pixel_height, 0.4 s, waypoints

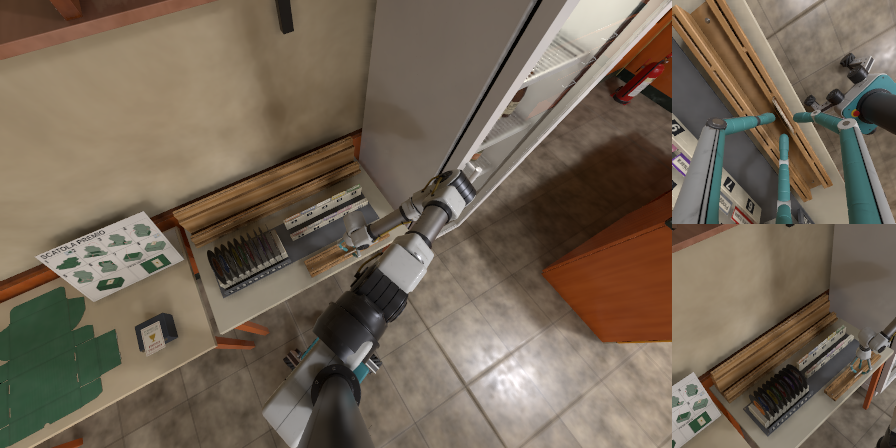R 69 1202 439, 0 100 0, -52 0 -86, 33, tips 0 -23 200, 20 12 200, -20 11 200. Base. Head -49 64. Camera 1269, 0 90 43, 100 0 0

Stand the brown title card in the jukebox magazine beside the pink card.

R350250052500500500489t500505500i496497500m505497500 B500500500 E501500
